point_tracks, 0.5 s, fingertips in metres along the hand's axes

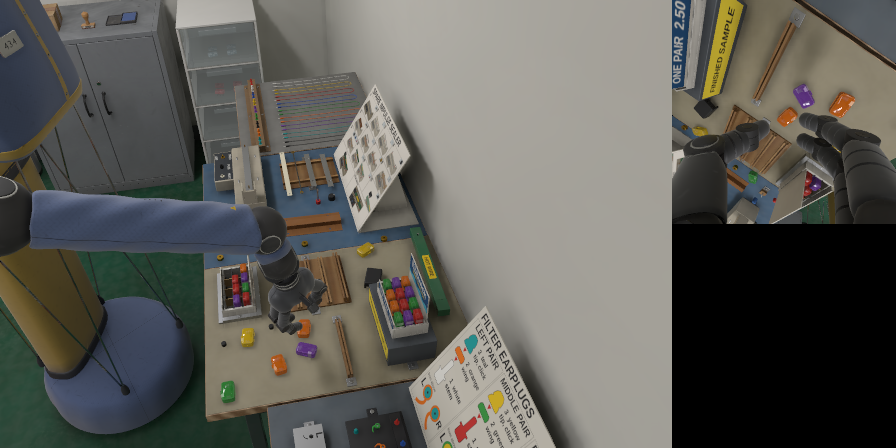R -78 209 1344, 14 52 84, -75 61 -25, 37, tips 0 -30 176, 15 29 178, -15 28 178. Base. Camera 1188, -3 -74 -67
0: (291.5, 290.0, 1.243)
1: (311.2, 303.8, 1.351)
2: (292.8, 319.2, 1.337)
3 thumb: (0.000, -0.030, 0.176)
4 index: (0.015, 0.029, 0.178)
5 middle: (-0.015, 0.028, 0.178)
base: (0.000, 0.000, 0.000)

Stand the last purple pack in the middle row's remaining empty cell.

0: (308.4, 298.3, 1.280)
1: (314.0, 320.0, 1.383)
2: (309.3, 339.5, 1.343)
4 index: (0.015, 0.028, 0.178)
